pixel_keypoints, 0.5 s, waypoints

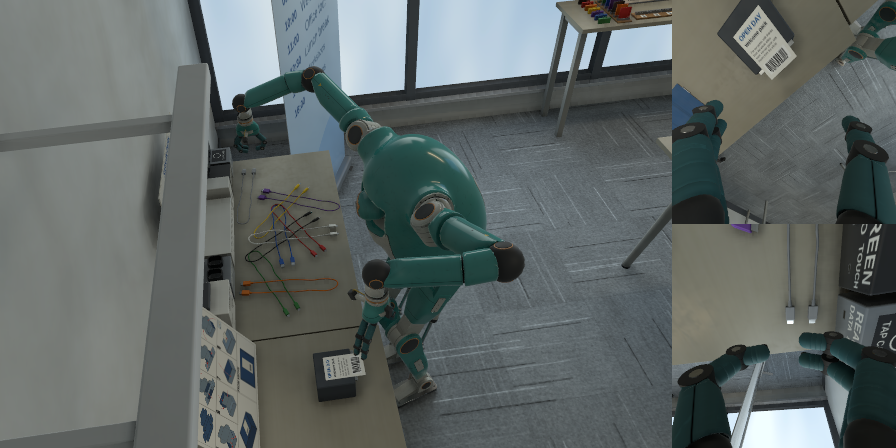R -339 -298 2448, 7 67 74, -100 7 3, 28, tips 0 -23 129, 12 22 131, -12 22 131. L 107 292 1602, 4 73 68, 60 -56 57, 126, tips 0 75 145, 12 -74 147, -12 -74 147. Base. Camera 2312, -5 -73 -69

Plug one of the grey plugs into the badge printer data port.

R414376520423409519414410519t500500500i500499500m500499500 L539619500 B500500500
